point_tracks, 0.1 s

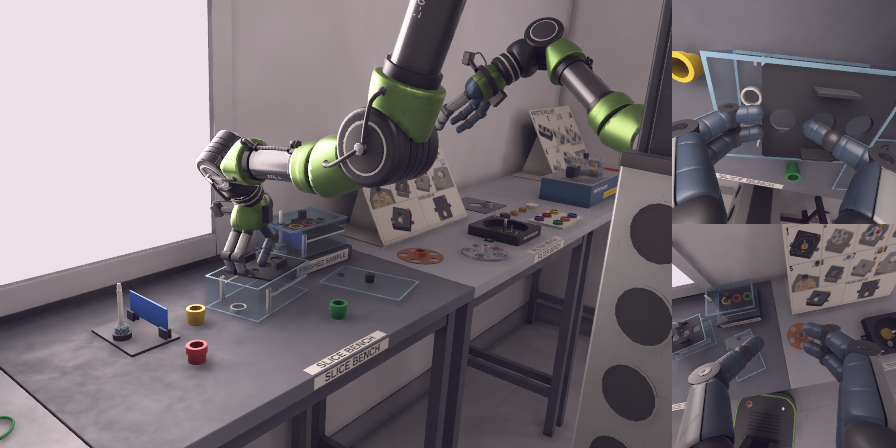R 238 -209 1258, -49 55 68, 74 -16 66, 43, tips 0 -31 146, 12 29 147, -12 29 147. L -155 90 1134, -1 96 27, 47 -24 85, 37, tips 0 27 128, 12 -27 130, -12 -27 130. Camera 478, 4 -96 -28
0: (487.6, 81.8, 1.176)
1: (440.2, 123.3, 1.237)
2: (458.7, 121.7, 1.278)
3: (0.000, -0.031, 0.146)
4: (0.012, 0.029, 0.147)
5: (-0.012, 0.029, 0.147)
10: (250.6, 209.1, 1.102)
11: (261.2, 266.5, 1.159)
12: (243.4, 275.8, 1.110)
13: (0.000, 0.027, 0.128)
14: (0.012, -0.027, 0.130)
15: (-0.012, -0.027, 0.130)

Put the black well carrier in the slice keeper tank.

3: (0.000, -0.031, 0.145)
4: (0.012, 0.030, 0.147)
5: (-0.012, 0.030, 0.147)
10: (252.9, 212.6, 1.103)
11: (259.8, 270.6, 1.155)
12: (246.6, 277.5, 1.119)
13: (0.000, 0.019, 0.125)
14: (0.012, -0.021, 0.128)
15: (-0.012, -0.021, 0.128)
